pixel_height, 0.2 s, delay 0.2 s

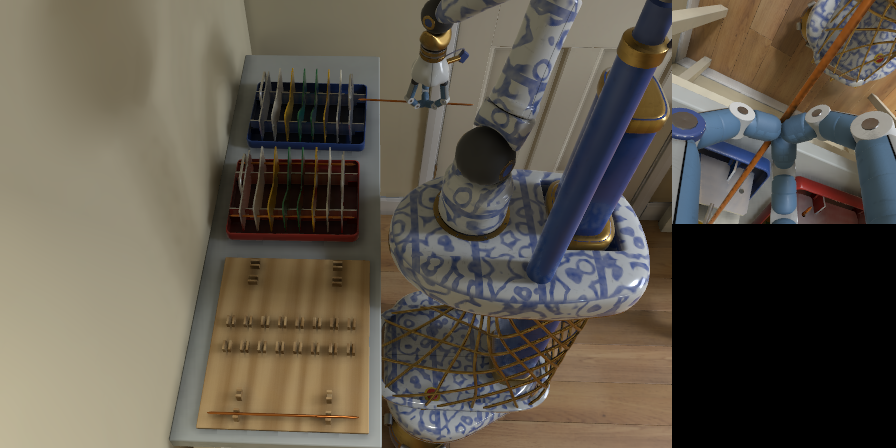R 200 1035 1140, -1 100 0, -6 0 -100, 0, tips 0 -11 131, 5 3 132, -6 3 132. Base. Camera 1143, -1 80 60, 100 2 0

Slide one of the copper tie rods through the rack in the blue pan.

R423112082501500499503t500512491i483490483m517490484 B500500500
